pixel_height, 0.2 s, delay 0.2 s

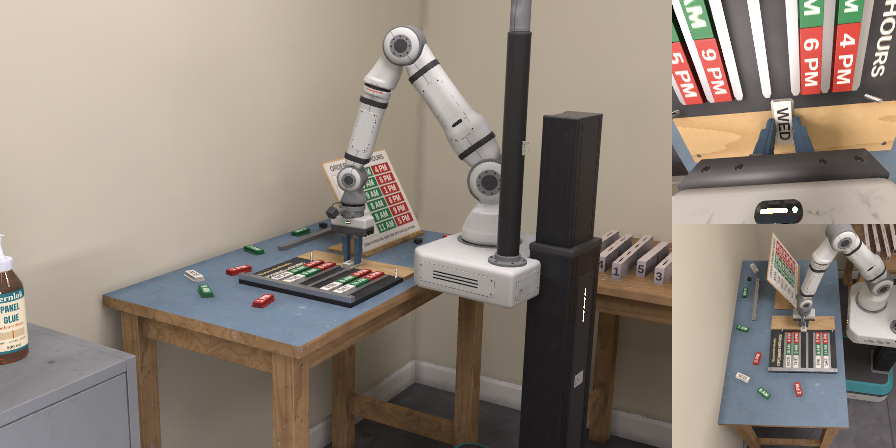R 47 637 2223, 1 100 0, -83 0 56, 23. Base. Camera 669, 0 24 97, 100 0 0

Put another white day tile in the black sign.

R346261030500500500477 B500500500
